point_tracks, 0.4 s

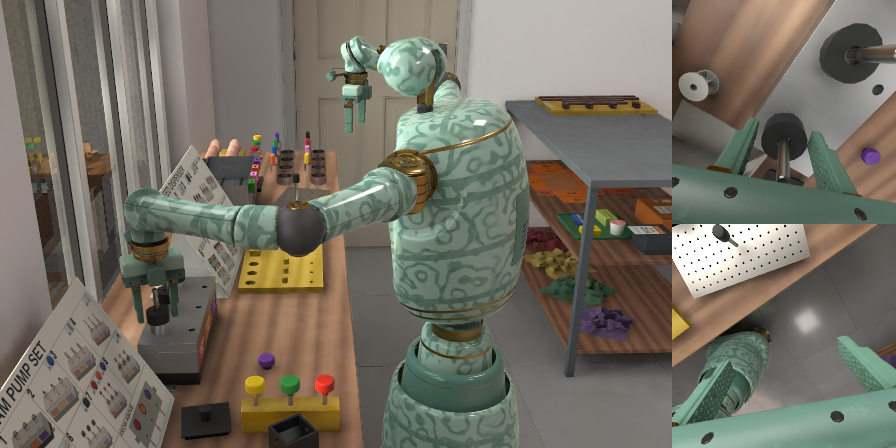R 58 -298 2219, 0 93 38, 32 -36 88, 110. L -343 170 1433, 1 93 37, 92 -15 37, 53. Base. Camera 807, 0 -93 -37
0: (354.9, 82.2, 2.173)
1: (347.9, 127.9, 2.162)
2: (361.1, 117.4, 2.275)
10: (150.2, 254.5, 1.389)
11: (175.4, 307.8, 1.447)
12: (137.0, 315.4, 1.420)
base: (0.000, 0.000, 0.000)

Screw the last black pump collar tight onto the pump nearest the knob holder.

0: (354.9, 82.2, 2.173)
1: (347.9, 127.9, 2.162)
2: (361.1, 117.4, 2.276)
10: (150.5, 254.3, 1.389)
11: (165.4, 302.9, 1.466)
12: (147.1, 320.6, 1.401)
